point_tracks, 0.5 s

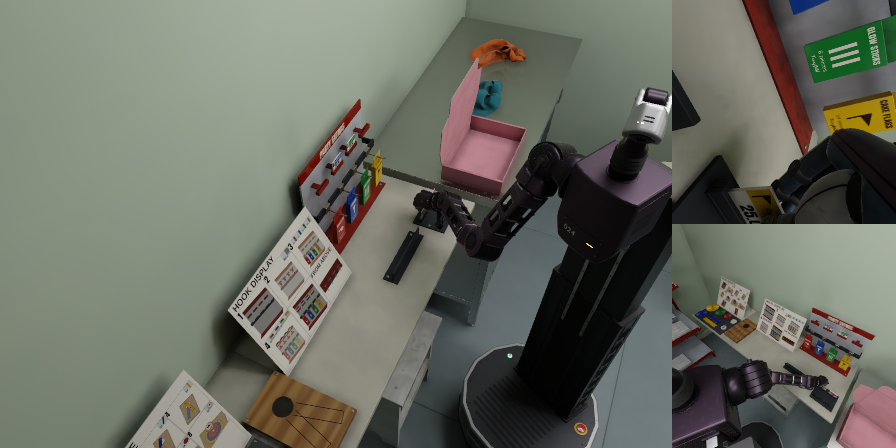R 312 -55 1993, 22 23 95, -89 -36 29, 1, tips 13 32 105, 20 45 106, 5 45 106, -8 34 56, -18 33 50. Base. Camera 1527, -6 -66 -75
0: (420.1, 198.6, 1.879)
1: (425.4, 208.6, 1.990)
2: (420.0, 206.5, 1.996)
3: (0.013, 0.032, 0.105)
4: (0.020, 0.045, 0.106)
5: (0.005, 0.045, 0.106)
6: (-0.008, 0.034, 0.056)
7: (-0.018, 0.033, 0.050)
base: (0.000, 0.000, 0.000)

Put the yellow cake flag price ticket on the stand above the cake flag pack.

0: (418.4, 183.2, 1.833)
1: (423.9, 194.0, 1.944)
2: (418.5, 192.0, 1.950)
3: (0.014, 0.043, 0.102)
4: (0.019, 0.040, 0.104)
5: (0.004, 0.039, 0.103)
6: (-0.008, 0.034, 0.051)
7: (-0.017, 0.034, 0.046)
